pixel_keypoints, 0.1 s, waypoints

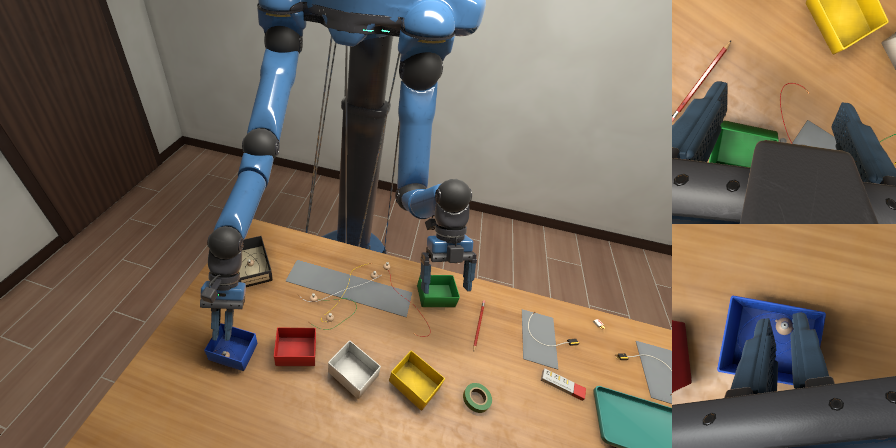R -273 261 893, -10 98 19, -99 -7 -13, 18. L 268 149 905, 2 96 29, -100 4 -7, 94. Camera 909, 3 -72 -69

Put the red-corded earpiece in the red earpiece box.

R385575470391649471375648470 L616504469589577470636575470
